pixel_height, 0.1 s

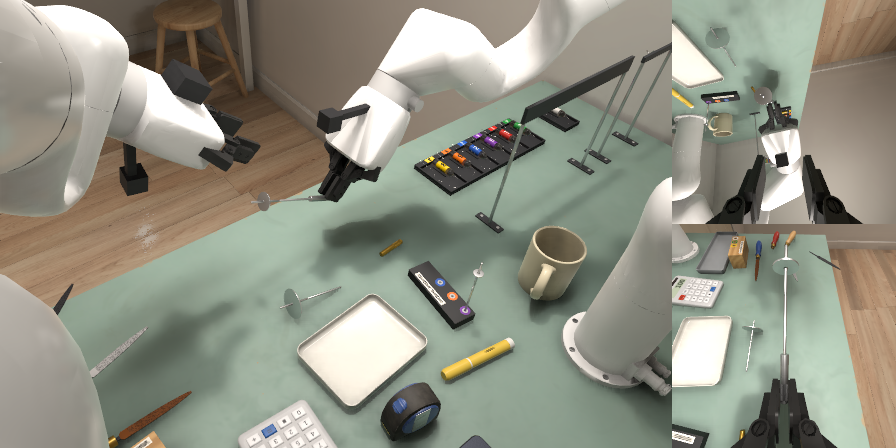R 20 530 619, -50 76 -43, -65 1 76, 8. L -113 381 527, 57 64 52, -55 -18 82, 37. Camera 668, 3 71 71, 100 -4 0

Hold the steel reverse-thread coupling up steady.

R332162165486497516493 L230136287465461469500
